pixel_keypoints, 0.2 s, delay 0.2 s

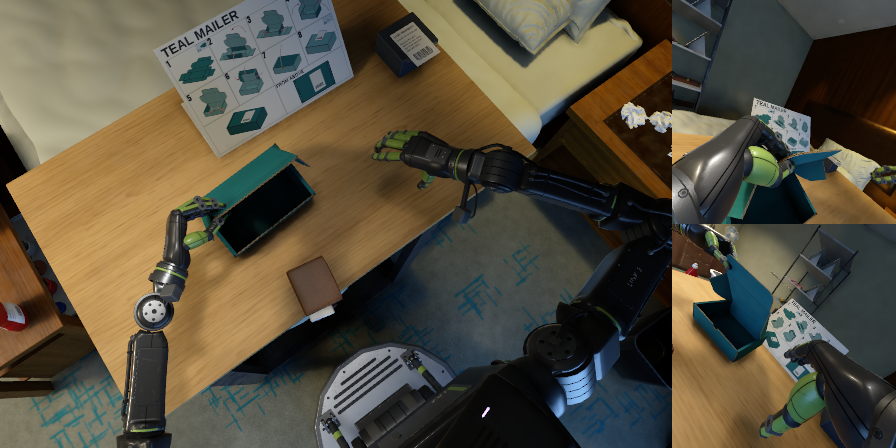R 132 -113 1011, -34 12 93, -81 -54 -23, 96, tips 15 -12 123, 21 104 125, 4 106 125, -12 107 122, -29 104 102. L -221 -27 935, 74 -46 48, 48 87 10, 0, tips 16 -38 124, 20 -50 124, 4 -53 124, -12 -54 121, -25 -55 111. Base. Camera 1125, 1 -30 -95

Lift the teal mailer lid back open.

R592396500t500499500i500502500m500500500r500500500l500500500 L332523512391487511386474511t501473487i500515493m500503499r501506497l494504499 B500500500
